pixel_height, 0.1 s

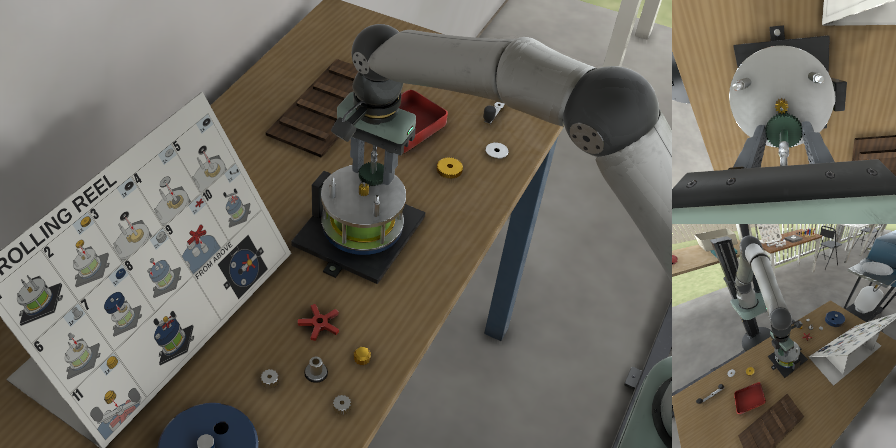R 64 937 980, 0 100 0, -86 0 50, 44. Camera 1056, 0 74 68, 100 -1 0

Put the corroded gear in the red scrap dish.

R373153151500500500490
